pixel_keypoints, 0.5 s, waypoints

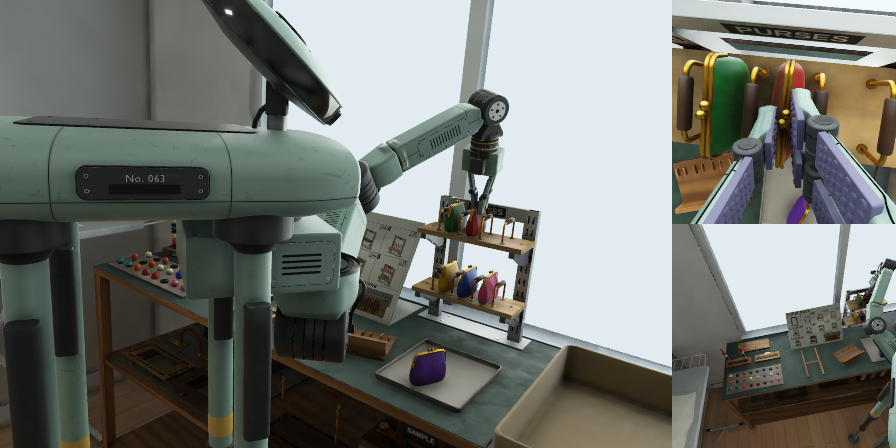R 351 -49 1266, 5 86 50, 84 23 -49, 9. Base. Camera 1354, 6 -97 -23

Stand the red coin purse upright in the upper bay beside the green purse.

R645403501633467503648472499 B500500500
